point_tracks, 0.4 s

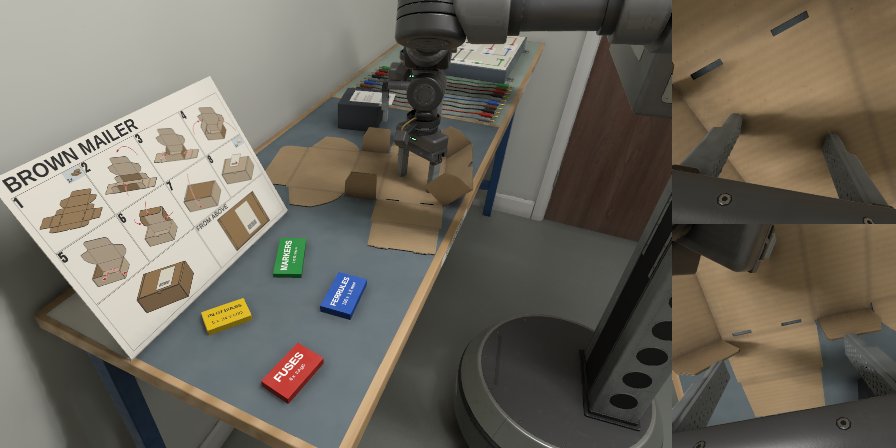R 177 -252 1102, 2 80 60, -98 -11 19, 109. L 181 -102 1049, 0 80 60, -61 -47 63, 77. Base. Camera 566, -1 -80 -60
0: (413.8, 65.4, 1.030)
1: (437.7, 118.2, 1.090)
2: (382.7, 114.5, 1.114)
10: (421.2, 128.6, 0.977)
11: (400.4, 169.2, 1.080)
12: (431.6, 186.9, 1.018)
base: (0.000, 0.000, 0.000)

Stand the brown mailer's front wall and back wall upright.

0: (375.1, 69.1, 1.054)
1: (408.1, 116.7, 1.104)
2: (355.1, 120.5, 1.140)
10: (420.6, 133.4, 0.984)
11: (400.3, 173.3, 1.087)
12: (431.5, 191.1, 1.025)
